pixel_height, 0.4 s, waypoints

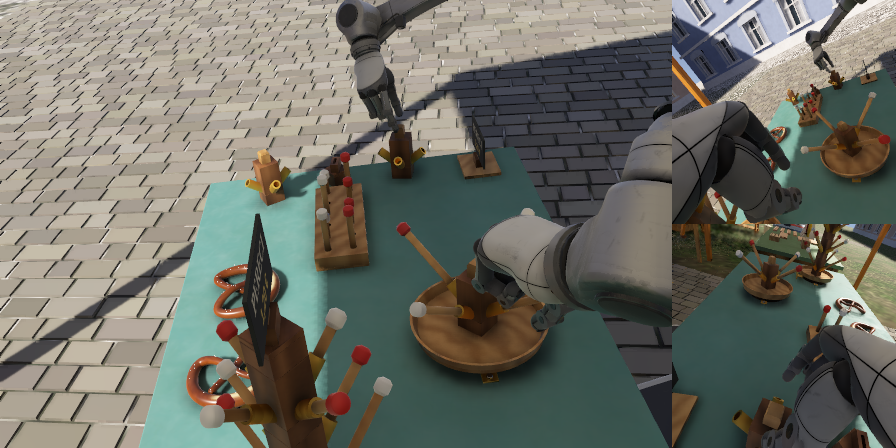R 51 631 1362, 35 93 -9, -23 0 -97, 40, tips 12 12 134, 16 90 136, 7 47 80, -11 43 71. L 128 450 514, 0 96 29, 50 25 -83, 12, tips 15 -31 134, 16 -71 136, 7 -47 80, -11 -44 71. Base. Camera 772, -7 54 84, 99 13 0

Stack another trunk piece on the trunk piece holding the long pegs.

R398137091500500500499t500500500i500500500m500500500r500500500 L525302322500500500501t500500500i500500500m500500500r500500500 B500500500
